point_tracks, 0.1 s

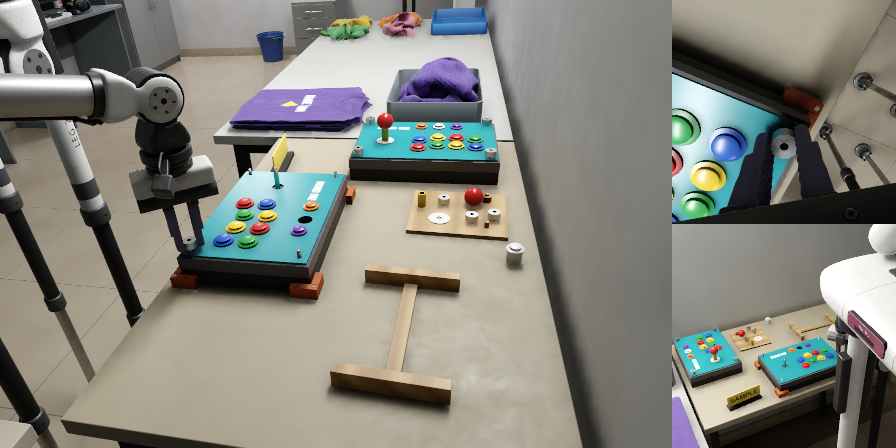R -225 24 767, 6 85 52, -90 27 -33, 19. Base. Camera 480, -7 -85 -52
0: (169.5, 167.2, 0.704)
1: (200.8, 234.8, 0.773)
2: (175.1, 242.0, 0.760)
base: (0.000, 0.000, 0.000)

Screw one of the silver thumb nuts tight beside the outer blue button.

0: (169.6, 167.6, 0.705)
1: (194.9, 238.5, 0.767)
2: (181.8, 239.2, 0.768)
